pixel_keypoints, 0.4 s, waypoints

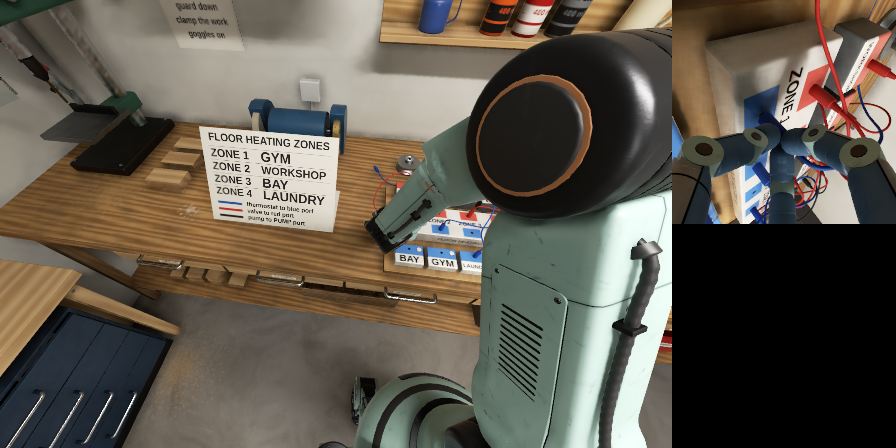R 223 -10 711, 46 -9 88, 40 -86 -30, 2, tips 0 -12 147, 6 3 144, -8 3 144. Base. Camera 675, 0 -58 -82

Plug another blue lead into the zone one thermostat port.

R564501509571500506574494510t500502500i487493491m513494492 B500501500
